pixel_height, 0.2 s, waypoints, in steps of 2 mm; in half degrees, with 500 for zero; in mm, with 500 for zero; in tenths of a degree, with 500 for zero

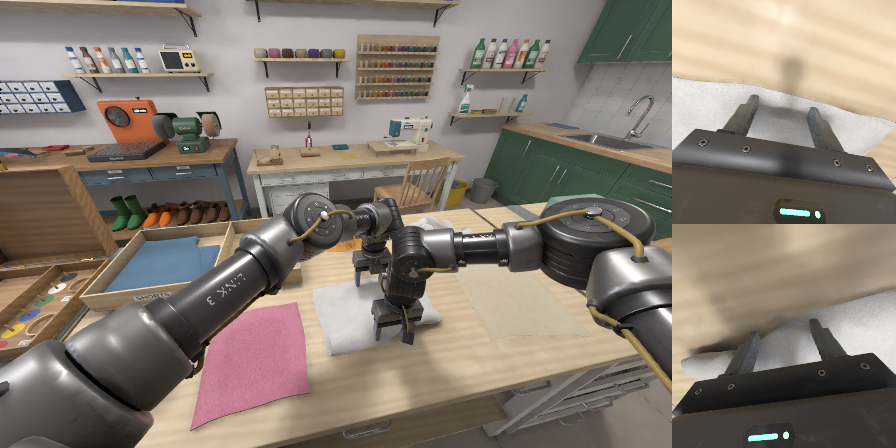R 146 573 325, 0 100 0, -98 0 -18, 69. L 109 573 500, 0 100 0, 98 0 18, 68. Base. Camera 1448, 0 57 82, 100 0 0

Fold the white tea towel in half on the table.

R390331437500500500506 L368280437500500500507 B500500500
